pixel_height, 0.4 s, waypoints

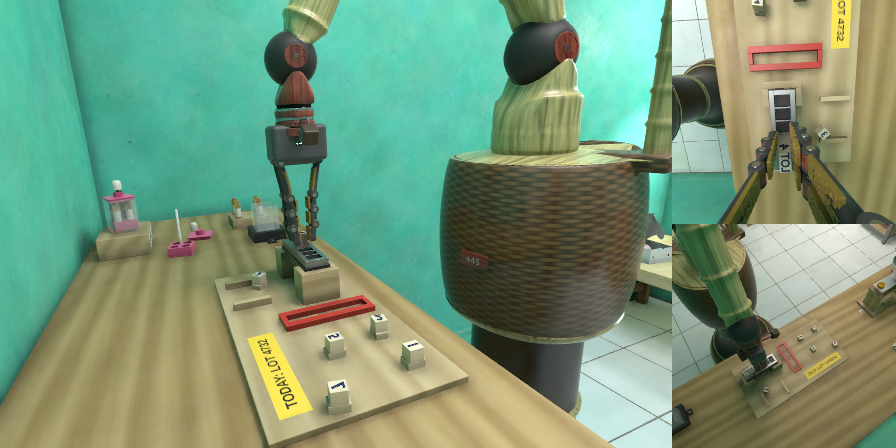R -67 186 670, 0 100 0, -92 0 -38, 18. Camera 295, -1 26 97, 100 4 0

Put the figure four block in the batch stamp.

R302235099500500500483
